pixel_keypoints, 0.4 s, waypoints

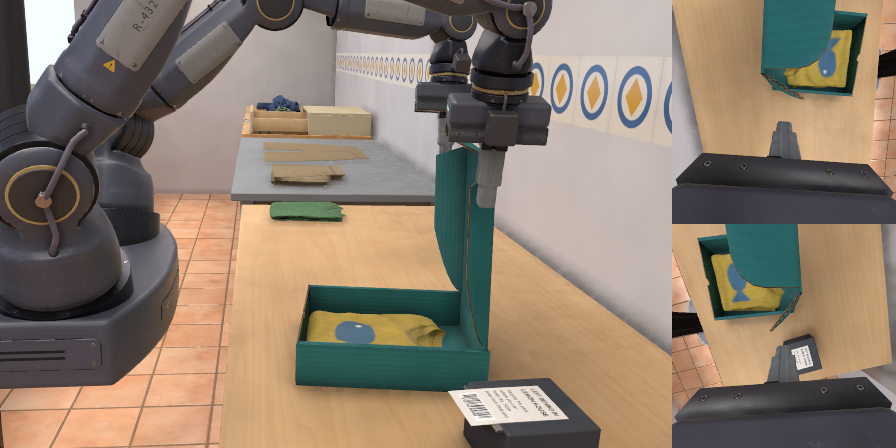R 183 -34 803, -3 91 41, 100 4 -3, 0. L 190 -121 1152, -4 100 7, -100 -4 3, 0. Base. Camera 458, 3 -97 -25

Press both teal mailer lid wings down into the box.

R659314506 L612294495 B500500500
